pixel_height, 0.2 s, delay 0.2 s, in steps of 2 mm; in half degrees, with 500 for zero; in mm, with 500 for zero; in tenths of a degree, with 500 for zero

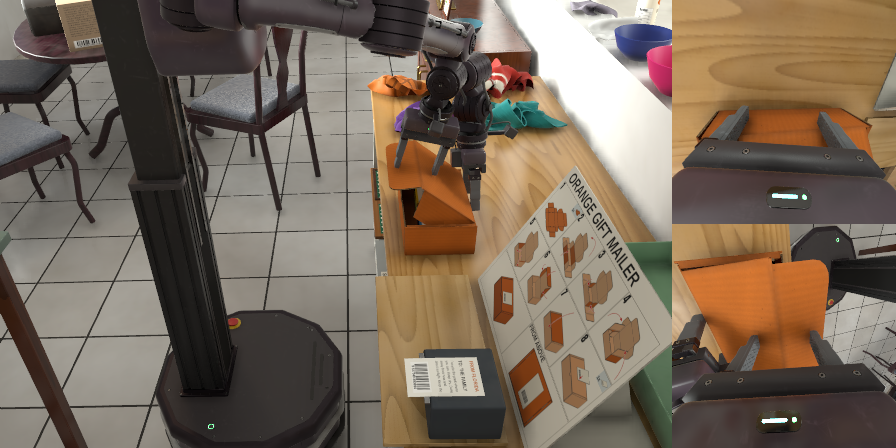R 147 657 1160, -23 97 10, -97 -24 4, 73. L 278 760 1187, 4 98 -21, -5 -21 -98, 100. Base. Camera 1560, -2 57 82, 100 4 0

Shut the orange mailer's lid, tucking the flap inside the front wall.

R415165451500498489492 L470195400500499500499 B500500500
